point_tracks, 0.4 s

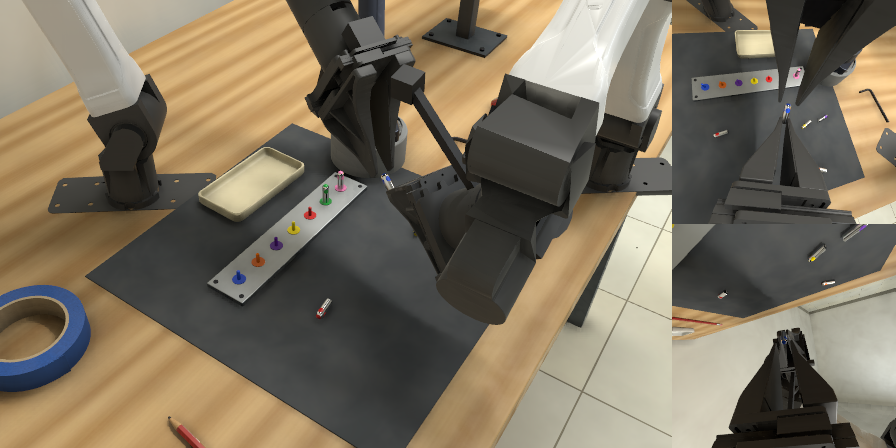R 43 -63 692, 45 88 -15, 83 -35 43, 18. L 63 -31 681, -40 13 91, 83 -37 42, 7. Camera 530, 1 -75 -67
0: (325.0, 63.3, 0.709)
1: (362.3, 167.4, 0.683)
2: (391.7, 155.9, 0.700)
10: (465.2, 167.9, 0.572)
11: (407.5, 187.6, 0.687)
12: (386.6, 196.8, 0.675)

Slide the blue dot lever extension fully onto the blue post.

0: (329.9, 70.7, 0.708)
1: (367.2, 175.3, 0.682)
2: (396.7, 163.7, 0.698)
10: (465.5, 168.1, 0.572)
11: (405.2, 188.9, 0.685)
12: (389.6, 195.8, 0.677)
